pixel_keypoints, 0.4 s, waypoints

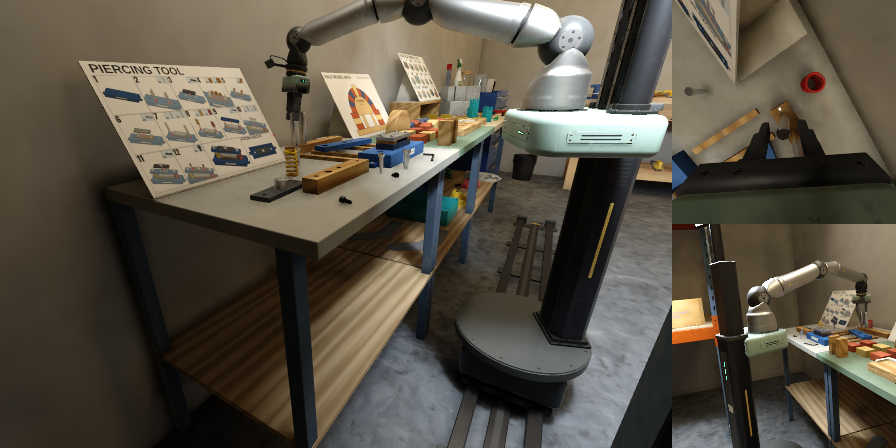R -142 -350 1078, -13 95 29, -50 -31 80, 40. Base. Camera 1020, -3 -93 -38

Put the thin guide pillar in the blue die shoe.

R459280500458338515454338485
